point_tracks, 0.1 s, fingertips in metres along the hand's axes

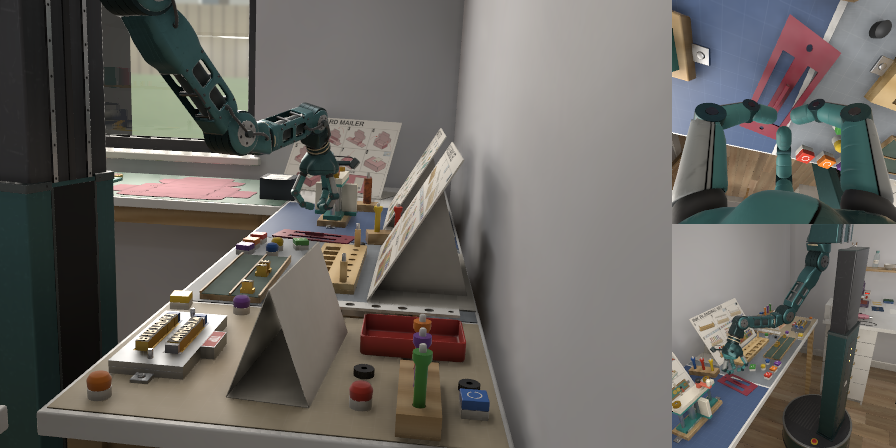R -46 -35 1669, -4 98 20, -31 18 -93, 18, tips 0 -18 136, 15 9 136, -15 9 136. Base. Camera 372, 4 -98 -20
0: (318.4, 161.8, 1.644)
1: (319.4, 208.0, 1.686)
2: (314.3, 210.4, 1.651)
3 thumb: (0.000, -0.018, 0.136)
4 index: (0.015, 0.009, 0.136)
5 middle: (-0.015, 0.009, 0.136)
base: (0.000, 0.000, 0.000)

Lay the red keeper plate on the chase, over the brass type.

0: (318.2, 168.3, 1.648)
1: (319.3, 214.2, 1.690)
2: (314.1, 216.8, 1.654)
3 thumb: (0.000, -0.018, 0.137)
4 index: (0.016, 0.008, 0.136)
5 middle: (-0.015, 0.008, 0.136)
